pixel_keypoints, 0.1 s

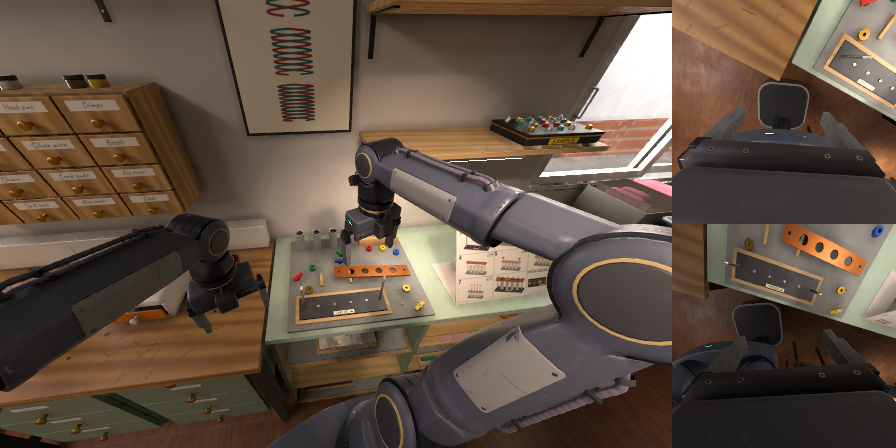R 77 63 535, 0 78 63, 88 -30 37, 110. L -214 194 494, 0 78 63, 88 -30 37, 110. Base. Camera 738, 0 -77 -63

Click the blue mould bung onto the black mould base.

R539477526518547538548529508 L384580500431612500369652500 B500500500
